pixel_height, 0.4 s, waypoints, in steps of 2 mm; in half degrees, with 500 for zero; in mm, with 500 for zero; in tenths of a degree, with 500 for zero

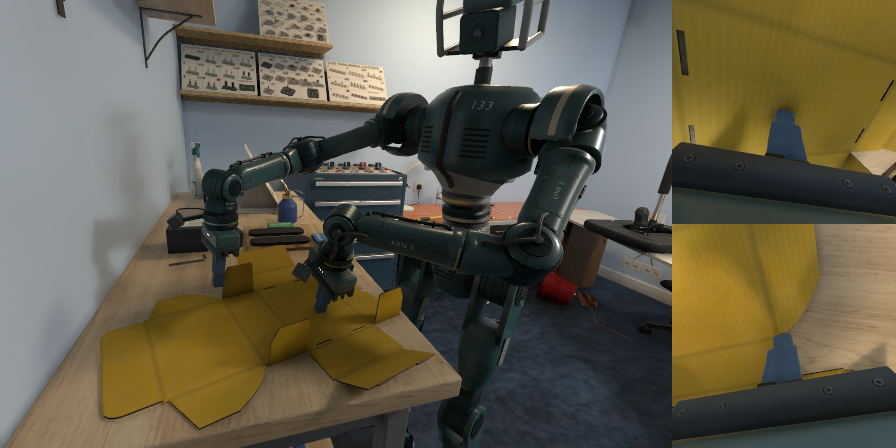R -238 339 644, -7 100 -5, -58 0 82, 0. L -12 372 614, -17 96 24, -55 -29 79, 0. Base. Camera 1267, 2 29 96, 100 -5 0

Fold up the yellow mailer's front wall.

R231264479497500504500 L320312439500500499500 B500500500
